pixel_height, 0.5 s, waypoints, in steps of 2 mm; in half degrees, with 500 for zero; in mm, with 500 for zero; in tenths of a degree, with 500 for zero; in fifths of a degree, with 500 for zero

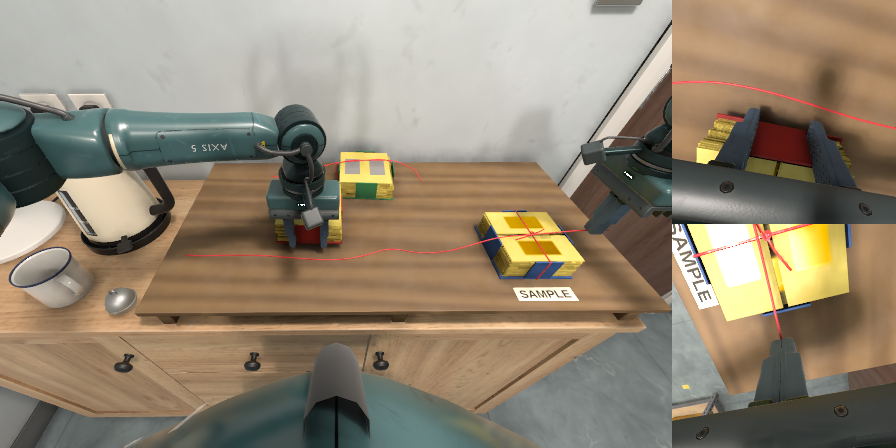R 450 345 340, 0 100 1, 0 -1 100, 0. L -51 388 347, -1 100 0, -100 -1 0, 46. Base. Head 0 45. Camera 1284, 0 71 71, 100 0 0

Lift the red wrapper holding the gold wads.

R596225469 L355263448501499499497 B500500500 E501500
